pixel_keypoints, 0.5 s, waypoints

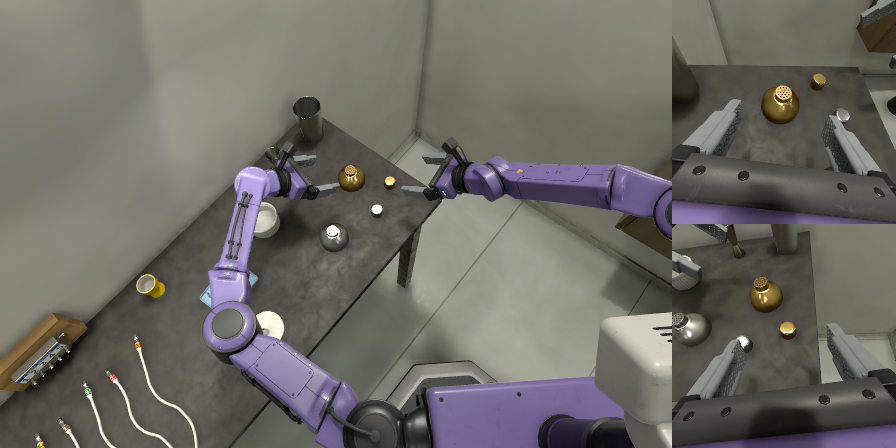R 204 -122 1032, -61 -14 78, 54 -79 29, 94. L -36 -127 1063, 72 -21 67, 57 72 -39, 94. Camera 1829, -11 -41 -91

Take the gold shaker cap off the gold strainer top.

R623427493571451493594399494 L446433494497448493470400496
